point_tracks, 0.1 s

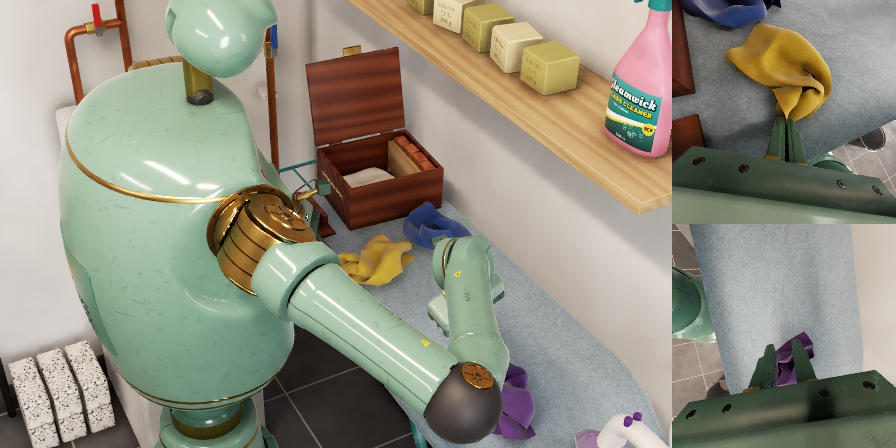R 209 163 1525, 14 51 85, 81 -55 19, 23. L -7 71 1837, 62 68 40, -9 56 -82, 2. Base. Camera 2016, -1 -82 -58
0: (464.5, 291.8, 1.424)
1: (456.1, 333.6, 1.521)
2: (477.3, 318.3, 1.530)
10: (291.3, 217.7, 1.789)
11: (330.7, 263.7, 1.828)
12: (331.7, 257.0, 1.846)
base: (0.000, 0.000, 0.000)

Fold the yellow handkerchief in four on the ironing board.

0: (466.3, 292.3, 1.422)
1: (455.9, 332.9, 1.521)
2: (477.6, 318.0, 1.529)
10: (294.4, 212.7, 1.782)
11: (331.7, 260.3, 1.823)
12: (332.9, 254.0, 1.840)
